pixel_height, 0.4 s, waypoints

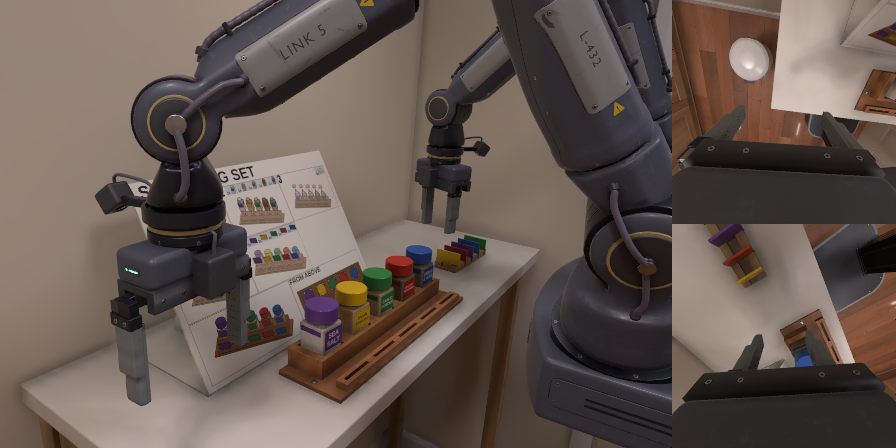R 213 291 979, 0 100 0, 48 0 -88, 60. L -127 269 429, 0 100 0, 54 0 84, 110. Base. Camera 427, 1 29 96, 100 -3 0

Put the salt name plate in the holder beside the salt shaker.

R446220126500417500460 L192356158500500500500 B500500500
